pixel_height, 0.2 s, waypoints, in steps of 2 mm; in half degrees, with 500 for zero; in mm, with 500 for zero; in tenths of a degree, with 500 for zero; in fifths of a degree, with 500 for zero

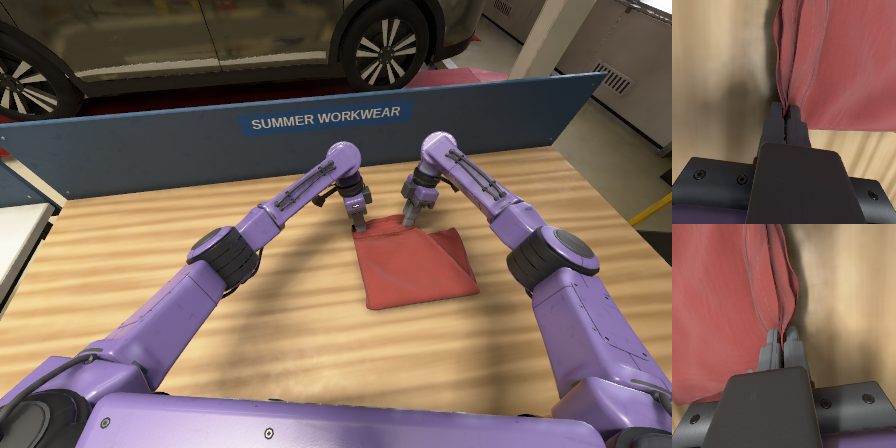R 203 618 455, -20 93 -30, -18 27 95, 7. L 68 618 435, 25 94 -23, 12 -27 -96, 7. Base. Head 3 54. Camera 1471, 0 81 58, 100 0 0

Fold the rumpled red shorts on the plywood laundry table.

R405220424501500500499 L359225424501500500502 B500500501
